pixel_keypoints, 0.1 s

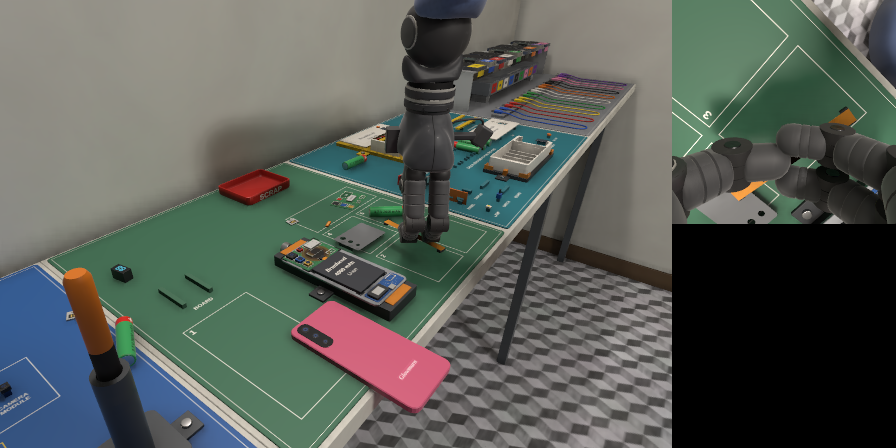R 112 13 620, 0 87 49, 2 49 -87, 0, tips 0 -8 157, 15 4 158, -15 5 159. Base. Camera 349, 1 -87 -49

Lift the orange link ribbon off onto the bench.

R595404531584513528588524529t500504496i500498499m500496498 B500500500
